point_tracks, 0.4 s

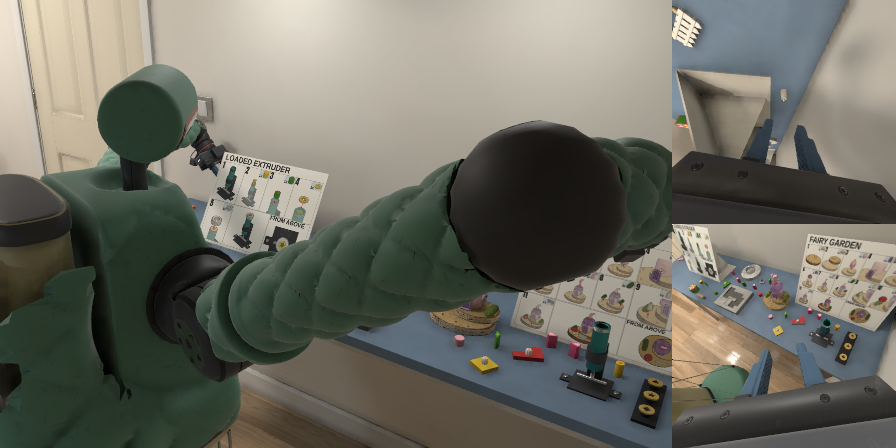R 423 47 1021, -10 39 92, 99 -3 12, 35. L -379 -157 2181, 58 81 -2, 60 -41 69, 31. Base. Camera 795, 2 -93 -36
0: (630.4, 223.3, 0.911)
1: (575.8, 252.0, 1.018)
2: (607.2, 250.9, 1.024)
10: (207.8, 150.9, 2.183)
11: (232.7, 175.9, 2.198)
12: (222.3, 181.2, 2.163)
base: (0.000, 0.000, 0.000)

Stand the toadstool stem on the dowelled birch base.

0: (630.8, 223.8, 0.912)
1: (576.1, 252.3, 1.018)
2: (607.4, 251.3, 1.025)
10: (221.2, 172.1, 2.181)
11: (245.7, 197.1, 2.200)
12: (237.2, 201.4, 2.158)
